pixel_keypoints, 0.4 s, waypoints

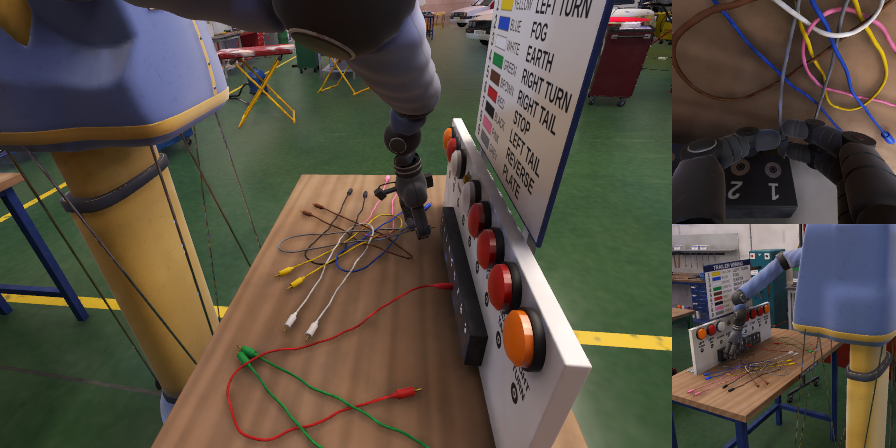R 210 12 900, 27 74 62, -9 -62 78, 3, tips 0 -16 159, 15 6 160, -15 13 160. Base. Camera 538, -6 -85 -53

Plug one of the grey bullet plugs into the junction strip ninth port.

R574448498582506502581500495t500504498i500498499m500496498
